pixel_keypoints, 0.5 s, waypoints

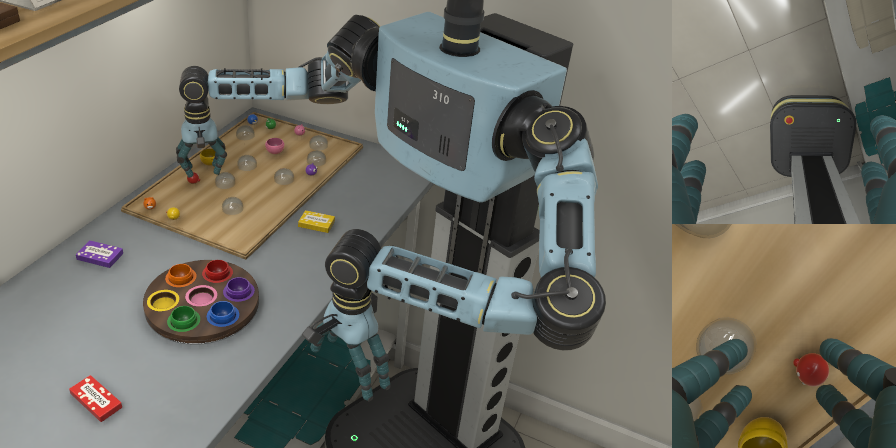R -327 -140 1848, -2 81 59, -98 11 -18, 48, tips 19 -32 131, 19 32 131, -19 31 131, -19 -32 131. L 22 228 1234, -2 80 59, -64 -47 61, 112, tips 19 66 131, 19 -66 131, -19 -66 131, -19 66 131. Base. Camera 1051, 2 -80 -59

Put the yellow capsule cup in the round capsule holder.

R369319546388380544358384544t500500500i500500500m500500500r500500500 L514625500487672500539741500 B500500500
